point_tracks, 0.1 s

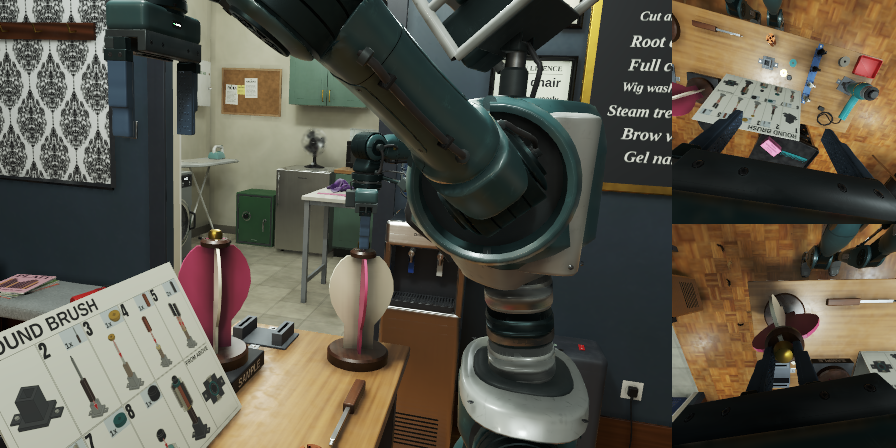R 62 39 1205, -4 98 19, -6 19 -98, 26. L -199 -110 609, -5 98 19, -26 17 -95, 110. Base. Camera 1333, 5 -98 -18
0: (366.0, 186.6, 1.182)
1: (363.2, 238.4, 1.228)
2: (363.1, 242.9, 1.183)
10: (155.8, 10.3, 0.586)
11: (119.8, 124.0, 0.547)
12: (187.1, 123.8, 0.671)
base: (0.000, 0.000, 0.000)

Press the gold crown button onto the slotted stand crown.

0: (365.9, 188.7, 1.183)
1: (363.1, 241.6, 1.217)
2: (363.0, 243.7, 1.196)
